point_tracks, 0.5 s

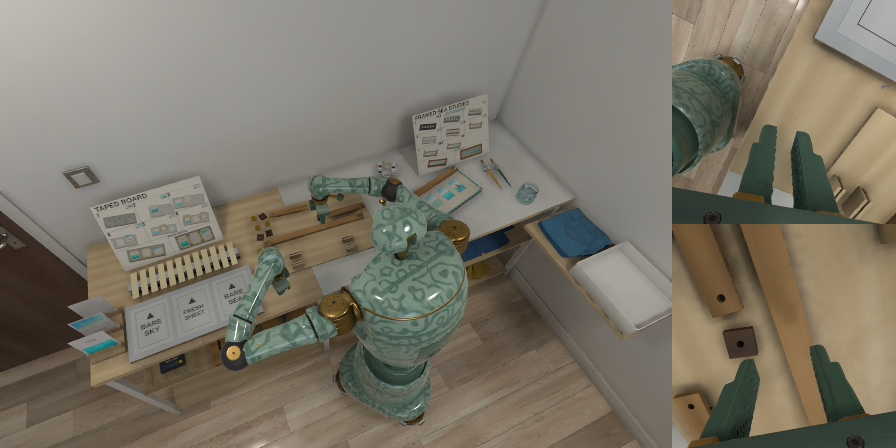R -64 -31 1621, 1 58 82, 26 79 -56, 42. L -206 238 1347, 0 58 82, -59 -66 47, 14. Base. Camera 1382, -1 -58 -82
0: (319.1, 198.7, 1.523)
1: (318.6, 210.6, 1.639)
2: (322.0, 221.5, 1.604)
10: (273.8, 273.1, 1.249)
11: (276.1, 285.0, 1.355)
12: (280.8, 291.9, 1.339)
base: (0.000, 0.000, 0.000)

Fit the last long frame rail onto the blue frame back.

0: (311.1, 203.4, 1.509)
1: (310.9, 215.3, 1.624)
2: (315.1, 226.2, 1.589)
10: (273.8, 273.0, 1.250)
11: (276.0, 285.0, 1.356)
12: (280.8, 291.9, 1.340)
